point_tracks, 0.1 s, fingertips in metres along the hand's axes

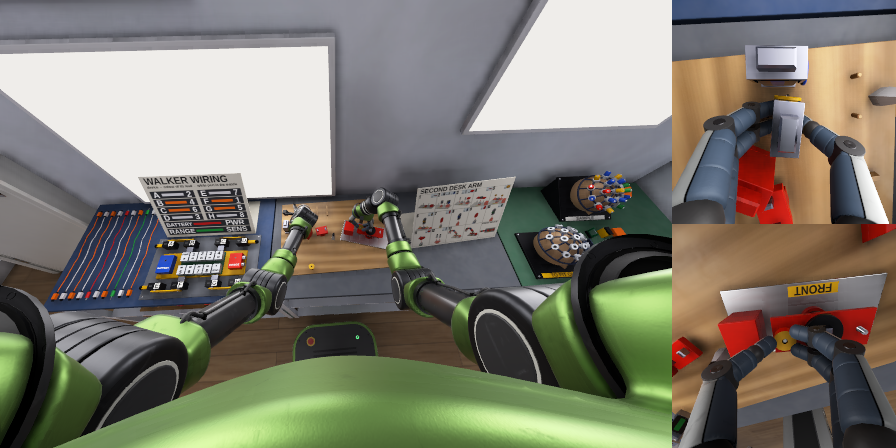R 113 10 1019, 2 50 87, 97 20 -13, 14, tips 0 -17 145, 12 15 146, -12 14 146. L -185 13 1070, -34 43 84, 10 -87 49, 13, tips 0 16 145, 12 -14 146, -12 -15 146. Base. Camera 1703, 0 -49 -87
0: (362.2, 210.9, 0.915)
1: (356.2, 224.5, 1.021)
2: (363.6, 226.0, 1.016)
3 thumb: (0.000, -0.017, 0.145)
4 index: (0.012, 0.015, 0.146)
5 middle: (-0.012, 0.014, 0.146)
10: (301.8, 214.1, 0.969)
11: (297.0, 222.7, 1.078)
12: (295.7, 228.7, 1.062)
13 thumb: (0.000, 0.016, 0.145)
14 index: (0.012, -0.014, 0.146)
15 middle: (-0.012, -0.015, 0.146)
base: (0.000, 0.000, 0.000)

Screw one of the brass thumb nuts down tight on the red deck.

0: (362.5, 210.9, 0.914)
1: (358.2, 223.6, 1.023)
2: (361.4, 226.5, 1.015)
3 thumb: (0.000, -0.003, 0.140)
4 index: (0.012, 0.007, 0.144)
5 middle: (-0.012, 0.008, 0.143)
10: (301.9, 214.0, 0.969)
11: (296.8, 223.8, 1.074)
12: (296.0, 227.6, 1.064)
13 thumb: (0.000, -0.015, 0.127)
14 index: (0.012, 0.010, 0.135)
15 middle: (-0.012, 0.011, 0.133)
